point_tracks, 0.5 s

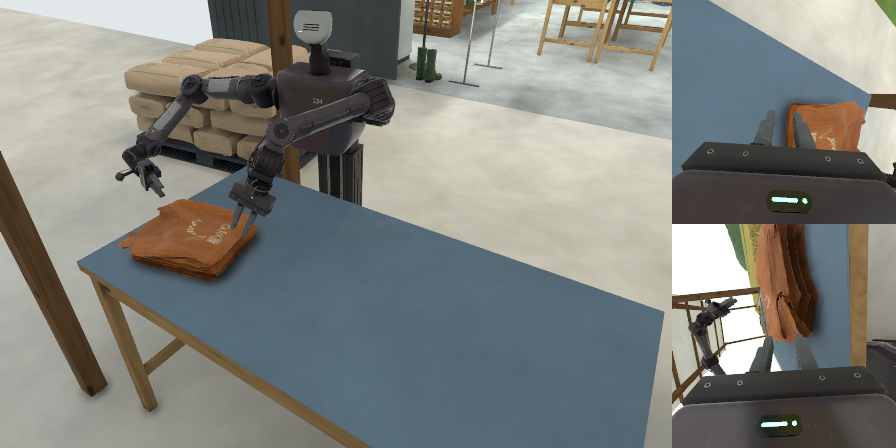R -641 -124 1714, 66 62 -43, -17 68 71, 30. L -262 9 1280, -43 82 38, -87 -49 7, 25. Base. Camera 962, -1 -82 -57
0: (143.8, 170.3, 1.765)
1: (158.9, 184.0, 1.696)
2: (160.2, 194.1, 1.732)
10: (255.1, 189.1, 1.235)
11: (231.9, 222.4, 1.281)
12: (246.1, 230.5, 1.278)
base: (0.000, 0.000, 0.000)

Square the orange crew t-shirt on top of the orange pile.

0: (145.6, 171.9, 1.776)
1: (160.5, 184.6, 1.704)
2: (162.0, 194.9, 1.739)
10: (255.1, 189.1, 1.235)
11: (231.9, 222.4, 1.281)
12: (246.2, 230.5, 1.278)
